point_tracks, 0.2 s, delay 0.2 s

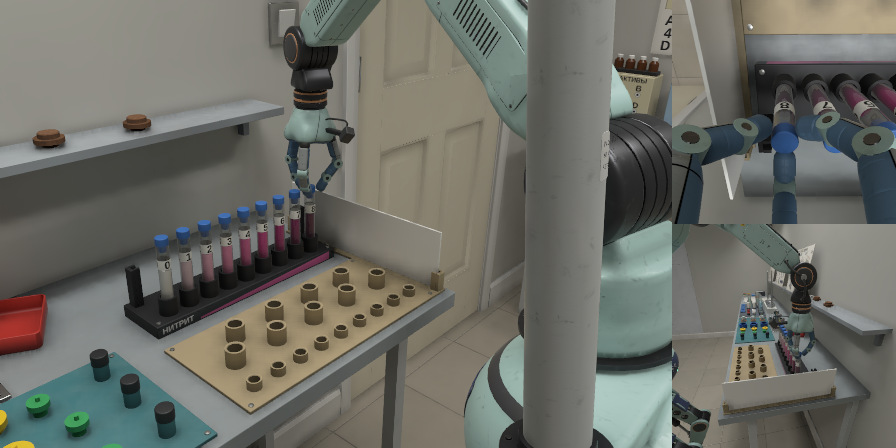R -48 -72 1161, -2 92 40, -96 10 -27, 22, tips 0 -19 145, 16 10 145, -17 10 145. Base. Camera 546, 1 -92 -40
0: (309.4, 121.4, 1.113)
1: (320.1, 183.5, 1.166)
2: (298.5, 185.4, 1.155)
3: (0.000, -0.019, 0.145)
4: (0.016, 0.010, 0.145)
5: (-0.017, 0.010, 0.145)
base: (0.000, 0.000, 0.000)

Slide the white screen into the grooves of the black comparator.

0: (313.5, 110.8, 1.104)
1: (325.3, 174.1, 1.157)
2: (301.2, 175.3, 1.148)
3: (0.000, -0.020, 0.146)
4: (0.018, 0.011, 0.147)
5: (-0.018, 0.010, 0.146)
